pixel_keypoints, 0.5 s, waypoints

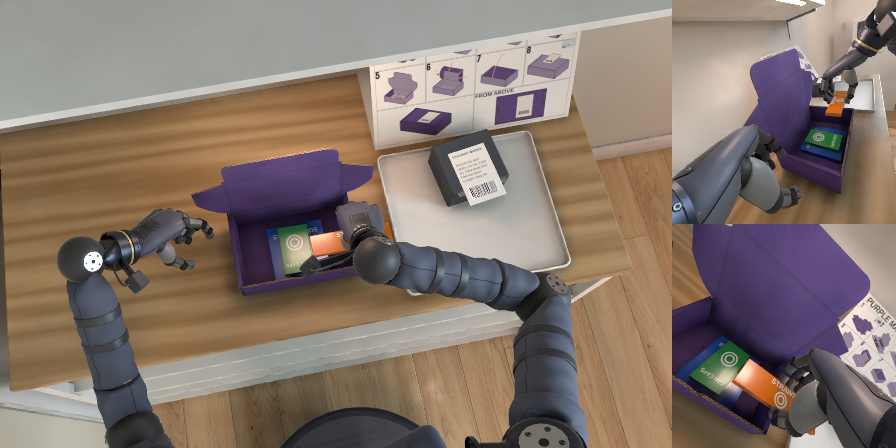R 25 25 1266, 0 32 95, -21 -92 32, 35, tips 14 21 124, 21 70 125, 4 70 125, -12 70 122, -28 68 109. L -246 44 1233, 43 37 83, -52 85 -11, 29, tips 15 -17 125, 15 -77 125, 6 -44 74, -10 -40 66, -21 -39 59. Base. Camera 2115, 1 -32 -95

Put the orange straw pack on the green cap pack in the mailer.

R459488515464536516459505512t500514497i500492498m500496499r500498499l500500500 L321499500356551501370520500t500500500i501501500m500500500r500500500l501500500 B499500500
